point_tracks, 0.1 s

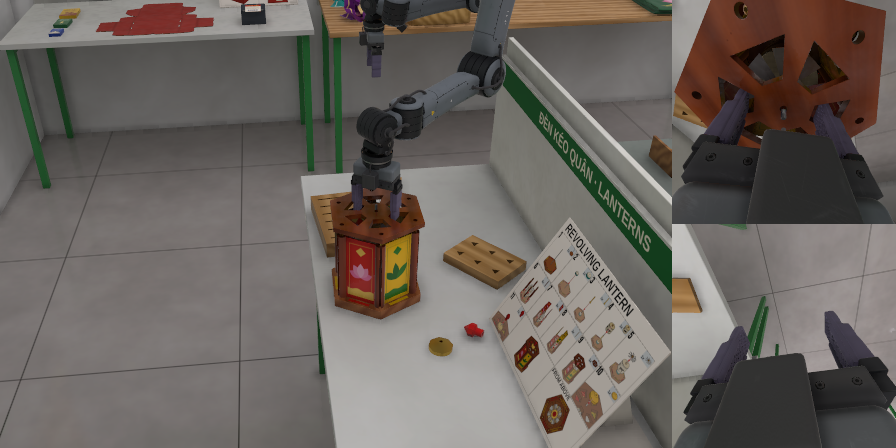R 120 -499 2294, 2 84 54, -11 -53 84, 94. L 92 -32 1640, 2 84 54, -90 -22 38, 81. Base. Camera 1080, -2 -84 -54
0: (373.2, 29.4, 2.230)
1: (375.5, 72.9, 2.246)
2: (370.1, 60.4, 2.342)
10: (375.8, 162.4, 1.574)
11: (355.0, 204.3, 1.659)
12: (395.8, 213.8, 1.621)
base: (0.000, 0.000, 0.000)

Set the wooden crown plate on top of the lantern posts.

0: (373.1, 29.4, 2.230)
1: (375.5, 72.9, 2.246)
2: (370.1, 60.4, 2.342)
10: (375.5, 164.4, 1.577)
11: (355.9, 206.4, 1.660)
12: (394.4, 215.5, 1.624)
